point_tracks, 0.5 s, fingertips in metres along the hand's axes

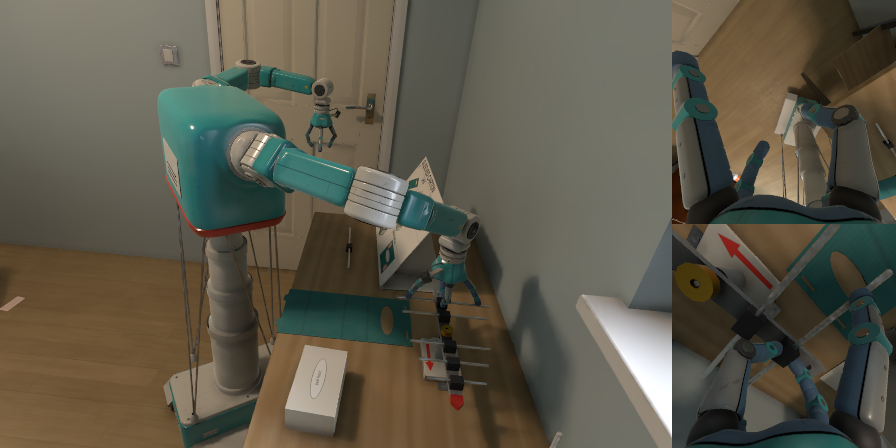R 262 187 1071, -5 87 49, 10 -48 87, 13, tips 0 -11 121, 84 0 117, 0 15 122, -84 0 117. L -60 -312 1711, -5 87 48, 100 4 3, 54, tips 0 34 123, 96 0 109, 0 -34 123, -95 0 110. Base. Camera 780, 5 -87 -49
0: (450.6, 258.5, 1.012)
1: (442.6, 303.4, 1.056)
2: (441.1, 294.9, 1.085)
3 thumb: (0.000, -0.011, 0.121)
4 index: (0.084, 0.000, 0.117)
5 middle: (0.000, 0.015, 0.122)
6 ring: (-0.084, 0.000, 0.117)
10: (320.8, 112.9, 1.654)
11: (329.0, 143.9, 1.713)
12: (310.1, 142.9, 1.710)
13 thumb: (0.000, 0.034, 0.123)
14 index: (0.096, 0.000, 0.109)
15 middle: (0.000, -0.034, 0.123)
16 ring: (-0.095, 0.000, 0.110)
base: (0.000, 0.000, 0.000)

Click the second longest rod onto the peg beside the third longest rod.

0: (449.0, 264.4, 1.019)
1: (440.7, 307.1, 1.069)
2: (439.8, 301.8, 1.087)
3 thumb: (0.000, 0.018, 0.097)
4 index: (0.079, 0.000, 0.120)
5 middle: (0.000, -0.025, 0.084)
6 ring: (-0.078, 0.000, 0.120)
10: (320.9, 112.9, 1.653)
11: (329.1, 143.9, 1.713)
12: (310.3, 142.9, 1.710)
16 ring: (-0.097, 0.000, 0.108)
